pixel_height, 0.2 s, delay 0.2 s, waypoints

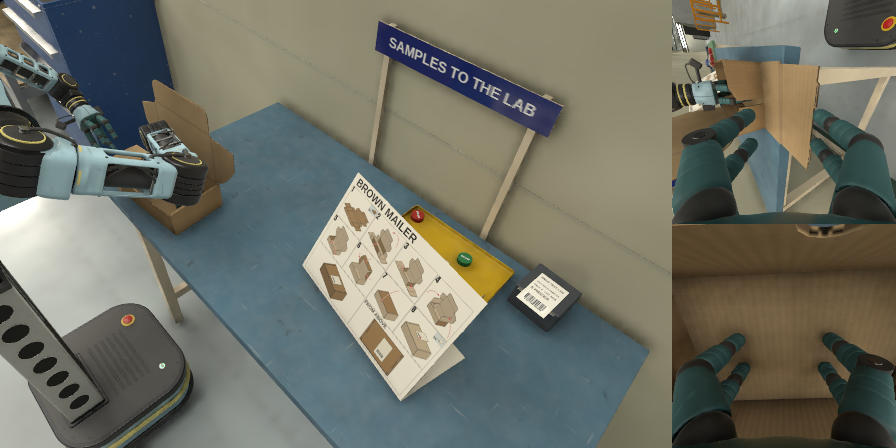R -417 940 947, 0 100 1, -75 0 66, 80, tips 19 -48 131, 19 48 131, -19 48 131, -19 -48 131. L -662 908 1138, 64 53 -55, -41 85 35, 59, tips 19 38 131, 19 -38 131, -19 -38 131, -19 39 131. Base. Camera 956, 4 73 68, 100 -6 0

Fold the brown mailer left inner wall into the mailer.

R174199005500500501499t500501501i500502500m500502501r500500501 L113154024496499495499t500500500i500499499m500500500r500500500 B500500501
